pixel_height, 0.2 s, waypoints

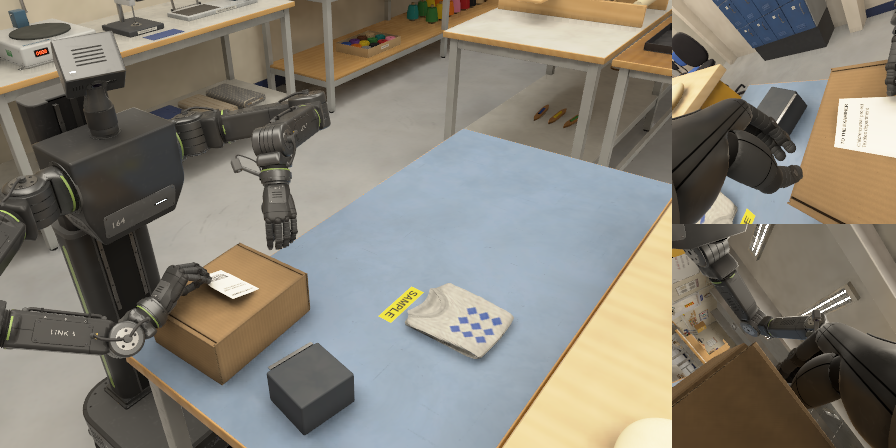R -310 750 965, 66 40 64, 12 -89 43, 0, tips 13 34 104, 18 43 106, 4 43 105, -10 41 102, -23 39 92. L -157 681 990, -9 100 -1, -18 0 98, 14, tips 12 -26 104, 18 -52 106, 3 -53 105, -11 -52 102, -23 -55 91. Base. Camera 882, -2 55 84, 100 4 0

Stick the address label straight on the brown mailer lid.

R200276133500500500501t501508497i499493497m499500500r500498499l500500500 L264244196500500500527t500514500i500486500m500486500r500487500l500487500 B501500500
